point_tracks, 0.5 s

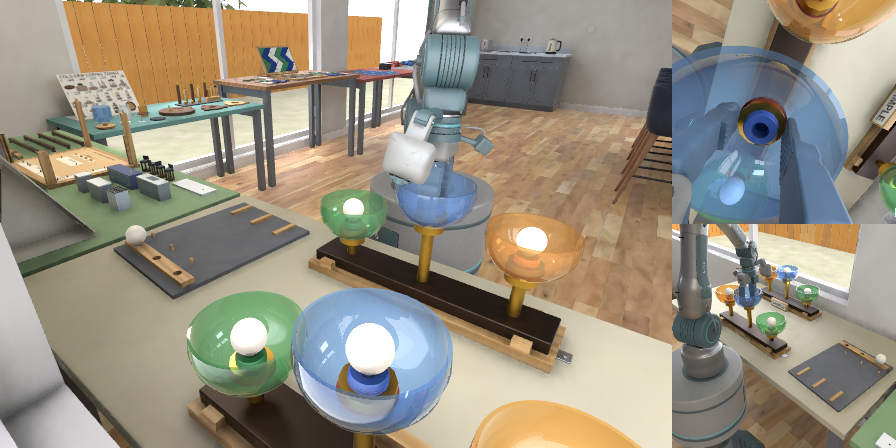R 158 -15 694, -5 92 39, -49 32 -81, 54. Base. Camera 484, 1 -90 -44
0: (435.6, 146.1, 0.647)
1: (432.0, 208.5, 0.724)
2: (418.8, 221.3, 0.664)
base: (0.000, 0.000, 0.000)

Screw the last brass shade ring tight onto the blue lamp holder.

0: (436.2, 146.1, 0.648)
1: (432.2, 209.6, 0.720)
2: (419.5, 220.2, 0.669)
